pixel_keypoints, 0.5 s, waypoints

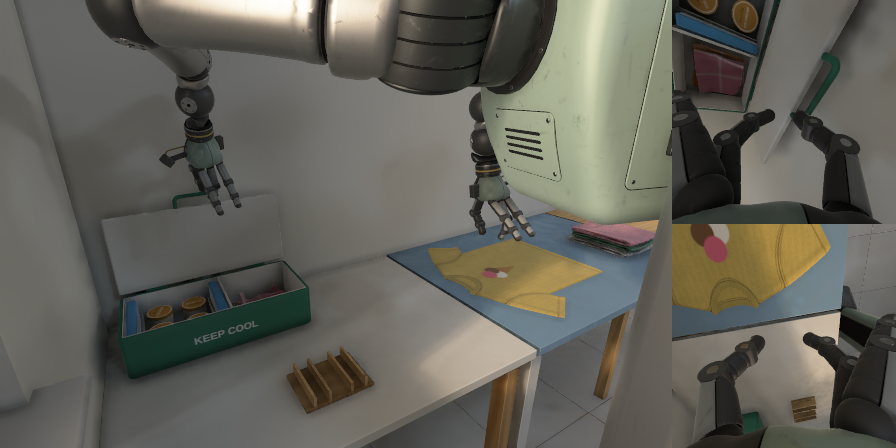R 401 18 973, 15 96 25, 40 17 -90, 44, tips 0 -32 145, 23 101 131, 0 30 147, -23 103 129. L -318 -84 927, -12 75 66, -69 -54 48, 21, tips 0 20 145, 23 -101 131, 0 -18 147, -23 -102 130. Base. Camera 573, -3 -94 -34

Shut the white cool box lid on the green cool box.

R651441500643505503664513496i500502498m500500500r500499500 L358372496360426502363439502t500500500i500498498m500500500r500500500 B500500500
